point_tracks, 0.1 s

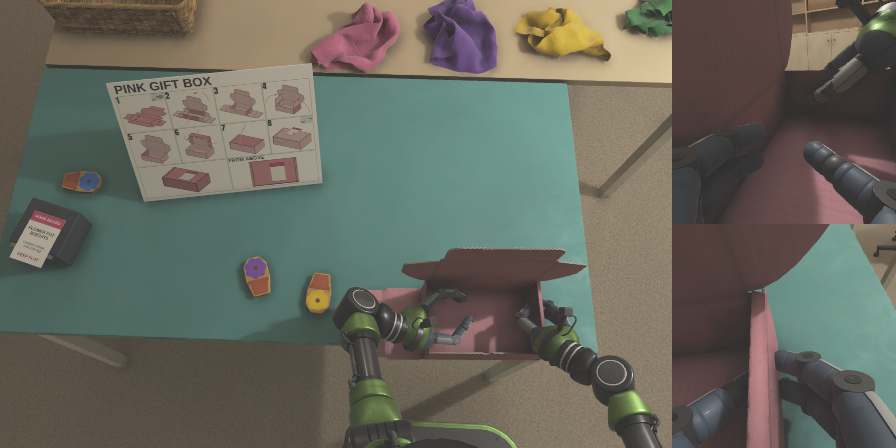R 434 178 1292, 2 -47 88, 100 3 -1, 3, tips 0 -20 142, 12 -1 145, -12 0 145. L 263 179 1260, 90 -27 34, 33 94 -13, 28, tips 0 23 145, 12 -22 146, -12 -22 147. Base. Camera 1309, 0 -36 -93
0: (555.3, 342.7, 1.186)
1: (533.0, 306.3, 1.292)
2: (543.7, 306.7, 1.292)
3: (0.000, -0.020, 0.142)
4: (0.012, -0.001, 0.145)
5: (-0.012, 0.000, 0.145)
10: (412.1, 328.0, 1.220)
11: (465.8, 320.1, 1.257)
12: (457.5, 297.9, 1.264)
13: (0.000, 0.023, 0.145)
14: (0.012, -0.022, 0.146)
15: (-0.012, -0.022, 0.147)
base: (0.000, 0.000, 0.000)

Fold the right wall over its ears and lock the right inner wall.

0: (548.0, 344.4, 1.199)
1: (529.2, 309.1, 1.307)
2: (538.7, 309.1, 1.305)
3: (0.000, 0.001, 0.133)
4: (0.012, -0.022, 0.132)
5: (-0.012, -0.019, 0.134)
10: (411.9, 331.3, 1.232)
11: (466.7, 322.0, 1.262)
12: (458.1, 300.0, 1.268)
13: (0.000, 0.024, 0.145)
14: (0.012, -0.022, 0.147)
base: (0.000, 0.000, 0.001)
